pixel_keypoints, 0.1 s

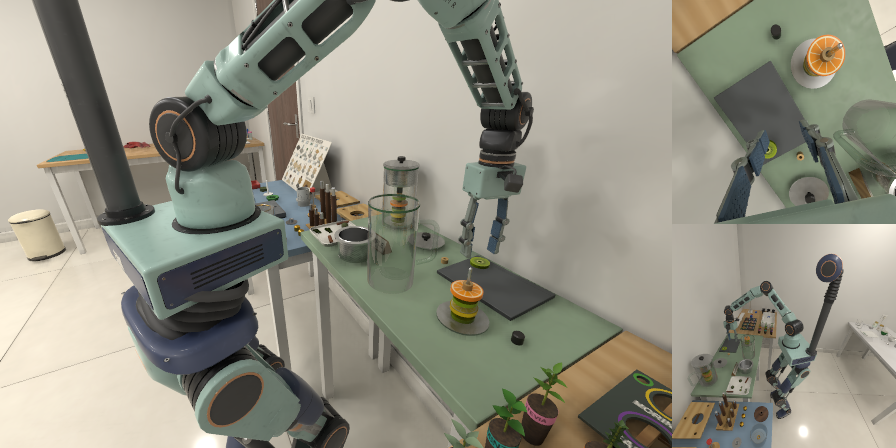R 322 47 667, 3 91 40, -98 11 -18, 56. Base. Camera 1205, -3 -91 -40

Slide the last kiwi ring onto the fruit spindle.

R653458570656524571631533560 B500500500
